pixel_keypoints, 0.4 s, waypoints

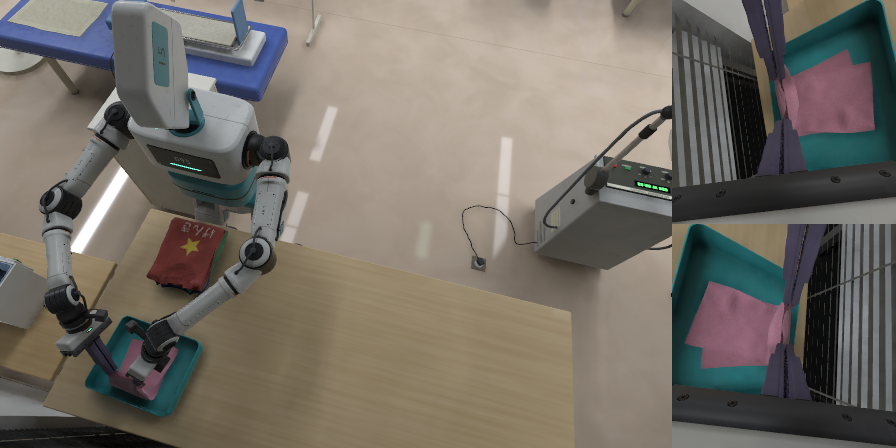R -654 417 1111, 21 86 46, -26 50 -83, 3. L -563 444 1099, -52 65 56, 25 -51 83, 2. Base. Camera 2100, 2 -46 -89

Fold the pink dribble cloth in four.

R254668500277711497273716504 L314701501305727497302733504 B500500500
